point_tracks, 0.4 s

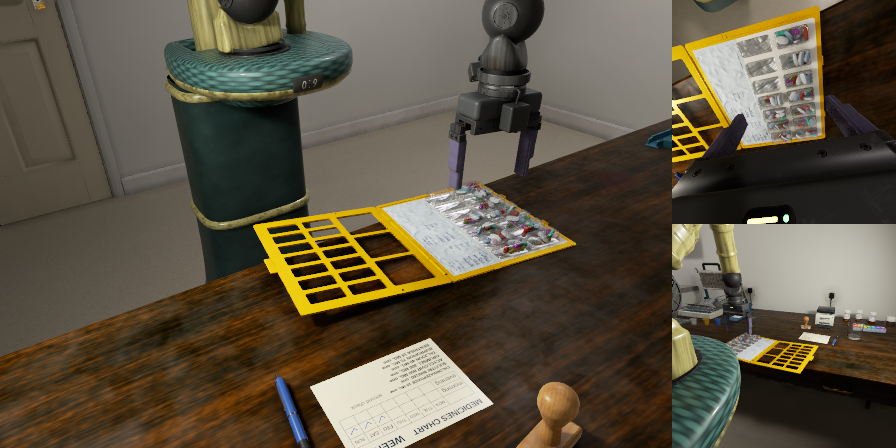R 230 -76 764, 1 88 48, 92 -20 34, 110. Camera 403, -5 -87 -50
0: (500.0, 92.1, 0.706)
1: (452.0, 179.4, 0.742)
2: (523.1, 165.3, 0.786)

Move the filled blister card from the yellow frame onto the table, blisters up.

0: (500.2, 106.1, 0.710)
1: (452.2, 192.3, 0.746)
2: (523.9, 177.9, 0.788)
